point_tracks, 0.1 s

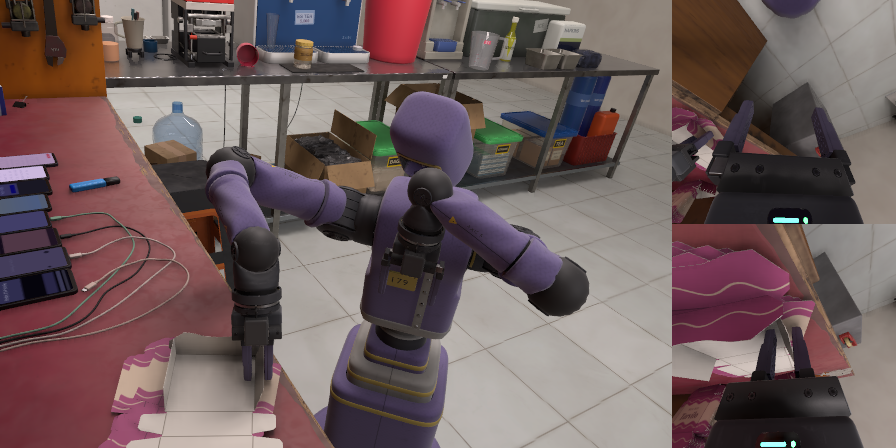R -112 211 770, -1 99 16, 99 -1 10, 18. L 113 106 850, -12 87 48, 96 22 -16, 68. Camera 1400, 12 -87 -48
0: (255.7, 288.8, 0.751)
1: (243.9, 370.0, 0.768)
2: (270.4, 369.0, 0.772)
10: (421.0, 224.4, 0.792)
11: (433.5, 296.6, 0.843)
12: (379.1, 283.2, 0.857)

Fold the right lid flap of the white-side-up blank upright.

0: (263.3, 288.3, 0.751)
1: (250.1, 368.6, 0.768)
2: (264.3, 369.0, 0.771)
10: (421.4, 224.2, 0.792)
11: (433.9, 296.5, 0.843)
12: (379.4, 283.0, 0.857)
